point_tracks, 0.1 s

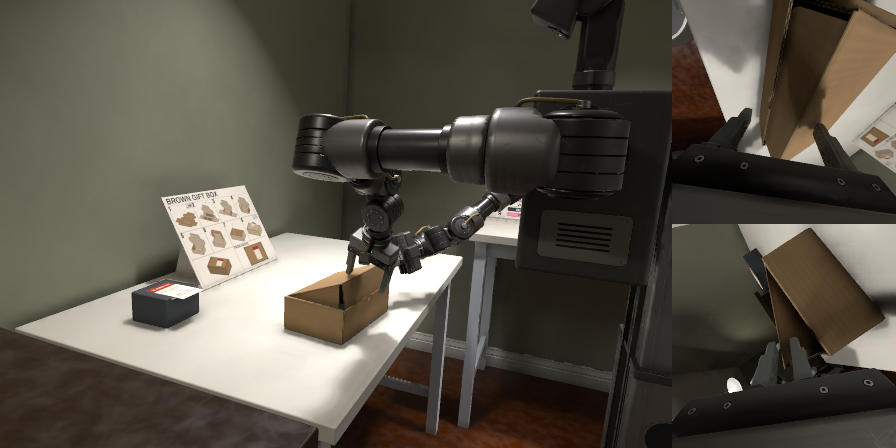R 115 109 1276, -84 29 -46, 31 95 4, 18. L 74 133 1154, -14 78 61, -81 -44 38, 86. Base. Camera 476, 4 -98 -19
0: (411.1, 249.2, 1.332)
1: (375.1, 256.4, 1.275)
2: (379.5, 269.8, 1.277)
10: (374.5, 240.3, 1.080)
11: (347.6, 266.9, 1.174)
12: (383.7, 288.0, 1.134)
base: (0.000, 0.000, 0.000)

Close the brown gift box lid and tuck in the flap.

0: (417.3, 246.3, 1.341)
1: (381.4, 252.7, 1.286)
2: (386.4, 267.7, 1.287)
10: (374.5, 241.1, 1.081)
11: (347.9, 267.9, 1.175)
12: (384.0, 288.7, 1.134)
